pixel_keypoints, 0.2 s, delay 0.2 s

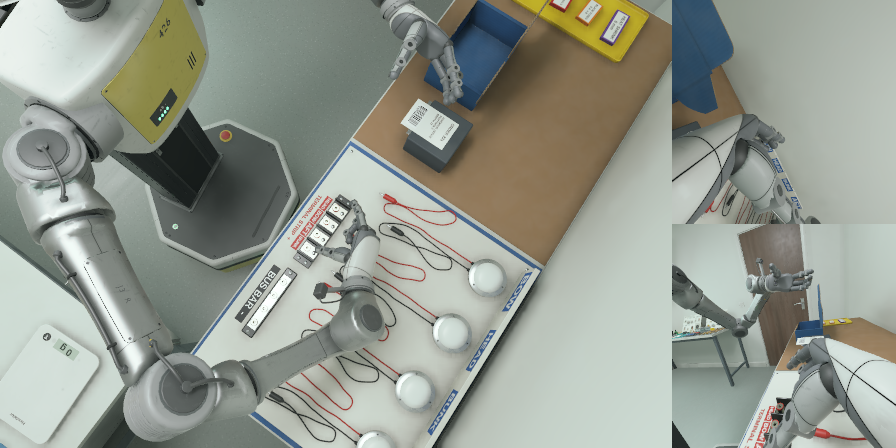R 1 6 996, -49 -42 77, 65 -76 0, 74, tips 9 -10 133, 17 112 134, 7 47 81, -10 44 71. L 160 -251 835, -13 95 -29, -92 -23 -32, 104, tips 9 10 133, 25 -112 135, 6 -113 135, -11 -113 131. Base. Camera 1093, 2 -20 -98

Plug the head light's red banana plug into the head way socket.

R533565475485566478514508492t500500500m500500501r500500500 L594203500 B500500500
